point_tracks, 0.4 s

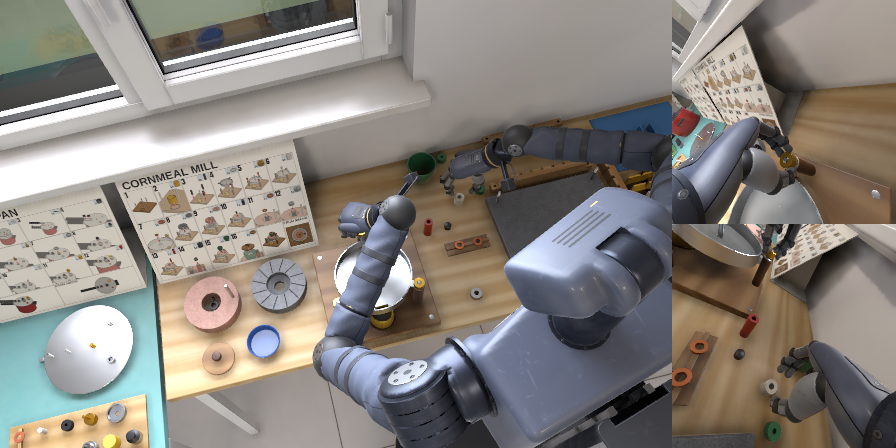R 320 -87 1440, 9 47 88, -99 -7 14, 35, tips 15 22 124, 24 72 125, 6 72 125, -10 40 66, -21 39 60. L 61 14 1338, 10 46 88, 86 41 -31, 22, tips 15 -28 124, 24 -64 126, 7 -65 125, -10 -40 66, -21 -39 60. Base. Camera 1307, -9 -47 -88
0: (465.9, 162.0, 1.334)
1: (471.8, 189.3, 1.436)
2: (449.7, 188.0, 1.444)
3: (0.015, 0.022, 0.124)
4: (0.024, 0.072, 0.125)
5: (0.006, 0.072, 0.125)
6: (-0.010, 0.040, 0.066)
7: (-0.021, 0.039, 0.060)
10: (357.4, 204.0, 1.232)
11: (368.3, 232.6, 1.331)
12: (353.0, 225.3, 1.344)
13: (0.015, -0.028, 0.124)
14: (0.024, -0.064, 0.126)
15: (0.007, -0.065, 0.125)
16: (-0.010, -0.040, 0.066)
17: (-0.021, -0.039, 0.060)
base: (0.000, 0.000, 0.000)

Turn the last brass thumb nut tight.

0: (465.8, 162.1, 1.334)
1: (471.7, 189.4, 1.436)
2: (449.6, 188.1, 1.443)
6: (-0.010, 0.041, 0.066)
10: (357.8, 203.9, 1.232)
11: (364.5, 230.8, 1.335)
12: (356.5, 227.6, 1.341)
13: (0.020, -0.068, 0.105)
14: (0.021, -0.044, 0.117)
15: (0.005, -0.046, 0.115)
16: (-0.010, -0.040, 0.063)
17: (-0.020, -0.039, 0.056)
